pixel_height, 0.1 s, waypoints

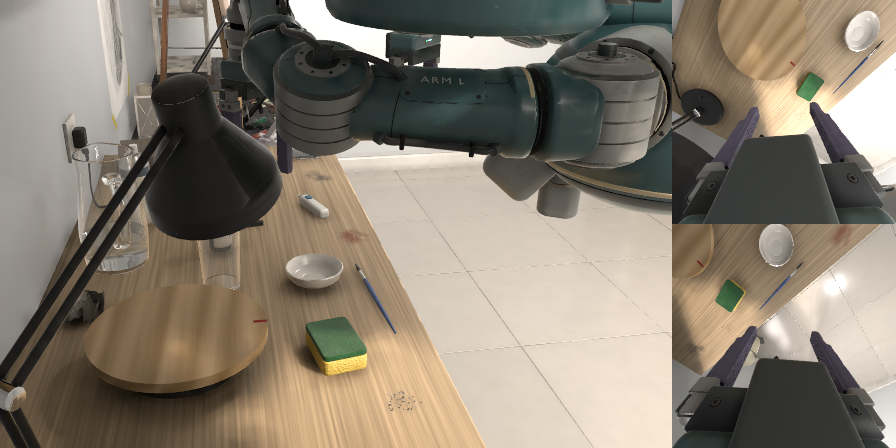R 113 282 975, 0 100 0, 58 0 81, 80. L -88 281 771, 0 100 0, 58 0 81, 75. Camera 580, 0 41 91, 100 0 0

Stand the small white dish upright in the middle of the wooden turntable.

R421127287 L265168289500500500460
